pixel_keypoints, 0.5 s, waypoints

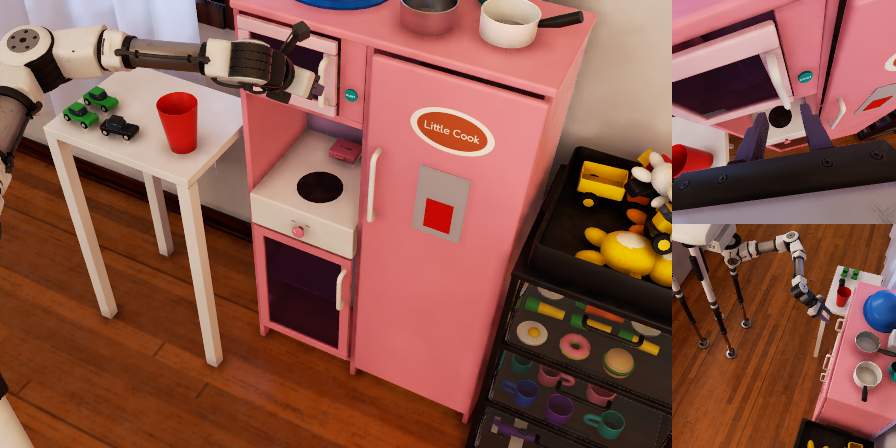R -55 -262 1426, 37 0 93, 86 38 -35, 40. Camera 1833, 2 -71 -70

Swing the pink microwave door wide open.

R459285545472292541498307542
